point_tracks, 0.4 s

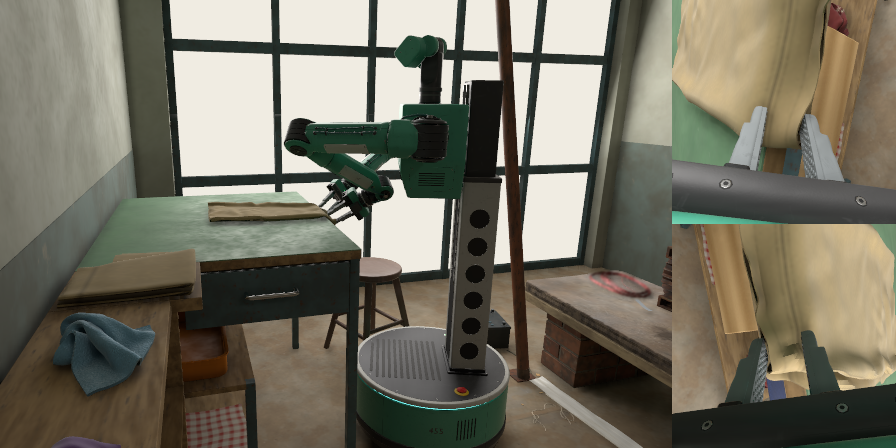R -44 -61 1949, -64 66 -40, -55 -75 -36, 30. L -8 -27 1818, -84 49 25, 55 76 36, 30. Base. Camera 1225, 1 -97 -25
0: (343.1, 188.5, 1.997)
1: (327.4, 212.5, 1.958)
2: (320.3, 202.8, 1.940)
10: (360.5, 199.5, 1.788)
11: (336.6, 220.9, 1.827)
12: (329.1, 210.6, 1.809)
base: (0.000, 0.000, 0.000)

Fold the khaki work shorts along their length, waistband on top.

0: (340.4, 184.9, 1.990)
1: (323.2, 206.9, 1.947)
2: (318.9, 201.1, 1.936)
10: (357.6, 195.6, 1.782)
11: (332.2, 215.2, 1.817)
12: (327.7, 209.0, 1.807)
